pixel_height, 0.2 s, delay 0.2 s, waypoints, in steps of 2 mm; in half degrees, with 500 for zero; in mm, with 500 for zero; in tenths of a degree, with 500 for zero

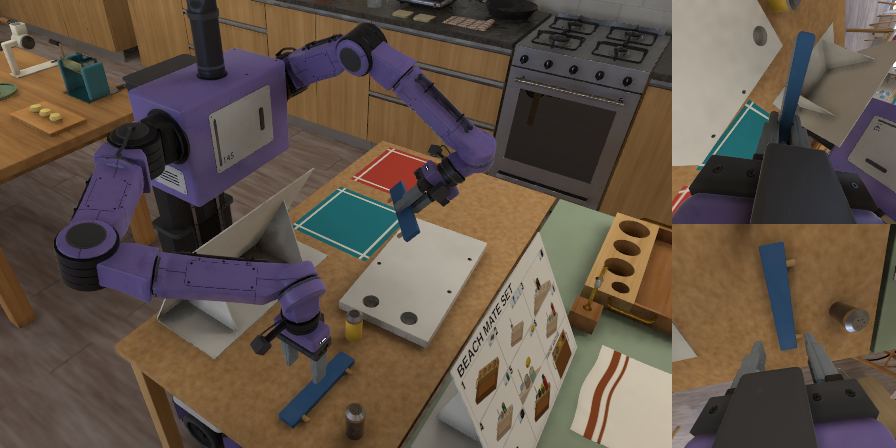R -55 815 607, 2 100 -1, 79 -3 -61, 57. L 162 708 968, -71 70 -6, -70 -71 -5, 18. Base. Camera 1724, 0 61 79, 100 0 0

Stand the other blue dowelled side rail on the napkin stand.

R301371452501503503500 L403208508502500500482 B501500499
